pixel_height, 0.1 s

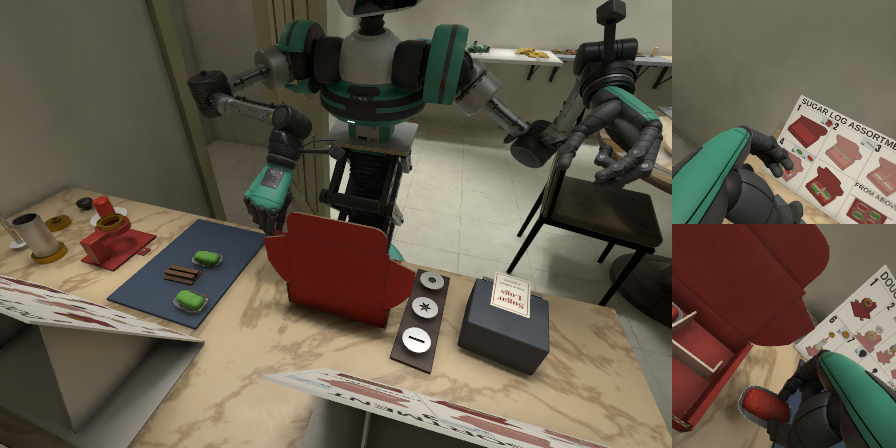R -128 408 509, -12 99 4, -31 0 -95, 12, tips 15 29 124, 15 66 126, 7 45 63, -10 43 56, -22 42 51. L 339 199 384, -68 61 -40, -50 1 86, 34, tips 15 -22 124, 24 -71 126, 6 -71 125, -10 -40 66, -21 -39 60. Base. Camera 512, 0 61 80, 100 0 0

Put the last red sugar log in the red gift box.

R300233103502500507488t501510497i501488496m500500501r500500500l500500500 L584168312500500500501t500500500i501500500m500500500r500500499l500500499 B500500500
